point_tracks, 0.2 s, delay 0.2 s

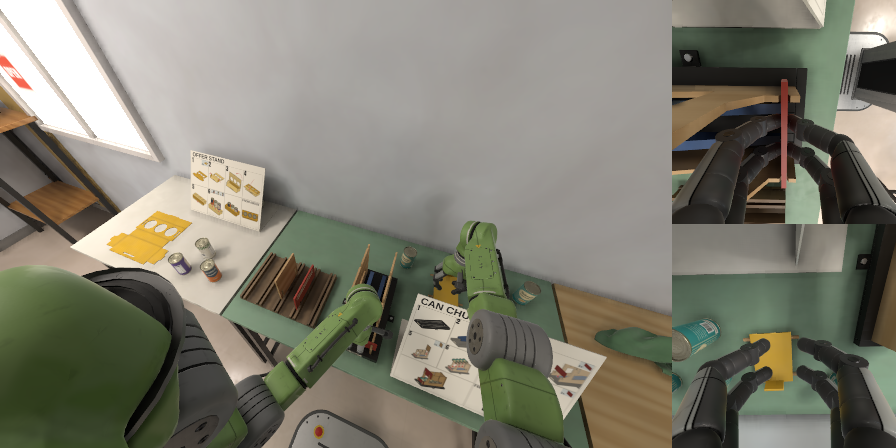R 379 207 827, 0 69 72, -93 -26 25, 29, tips 18 -22 147, 18 23 147, -18 22 147, -18 -22 146. L 69 364 770, 1 68 73, -38 68 -63, 0, tips 19 8 146, 18 -8 146, -18 -7 146, -18 8 146. Base. Camera 872, 0 -69 -73
0: (459.4, 263.7, 0.740)
1: (454.1, 286.1, 0.820)
2: (439.0, 281.5, 0.833)
3: (0.018, -0.022, 0.147)
4: (0.018, 0.023, 0.147)
5: (-0.018, 0.022, 0.147)
6: (-0.018, -0.022, 0.146)
10: (359.1, 323.7, 0.682)
11: (355.7, 341.2, 0.764)
12: (357.7, 335.0, 0.776)
13: (0.019, 0.008, 0.146)
14: (0.018, -0.008, 0.146)
15: (-0.018, -0.007, 0.146)
16: (-0.018, 0.008, 0.146)
base: (0.000, 0.000, 0.000)

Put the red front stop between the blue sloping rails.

0: (459.4, 263.7, 0.740)
1: (454.4, 286.2, 0.820)
2: (438.7, 281.4, 0.833)
3: (0.018, -0.025, 0.147)
4: (0.018, 0.025, 0.147)
5: (-0.018, 0.025, 0.147)
6: (-0.018, -0.025, 0.147)
10: (359.0, 324.2, 0.683)
11: (355.5, 341.5, 0.765)
12: (357.5, 335.4, 0.778)
13: (0.018, -0.005, 0.139)
14: (0.018, 0.010, 0.137)
15: (-0.018, 0.014, 0.135)
16: (-0.018, -0.009, 0.137)
